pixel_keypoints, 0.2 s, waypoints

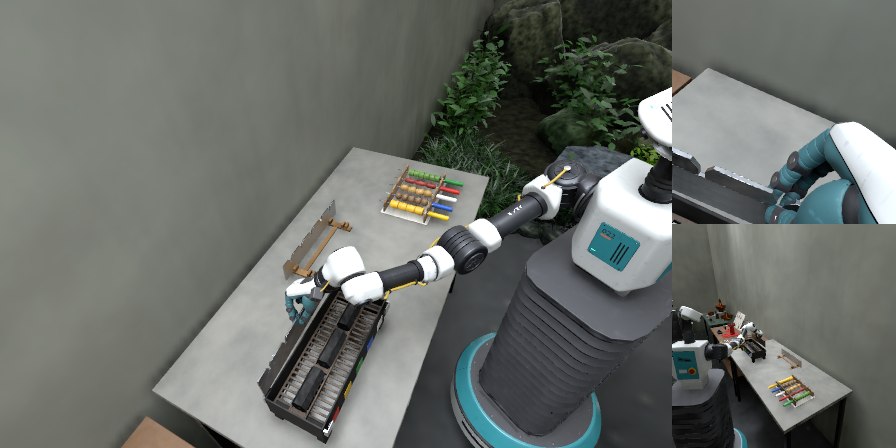R -95 244 970, -9 89 45, -89 -27 36, 0, tips 15 39 124, 24 52 125, 6 52 125, -9 41 58, -19 37 57. Base. Camera 1030, -6 -72 -69

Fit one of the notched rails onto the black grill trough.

R467581510469641508459635511t503522490i497488495m499490494r500500499l501500500 B500500499
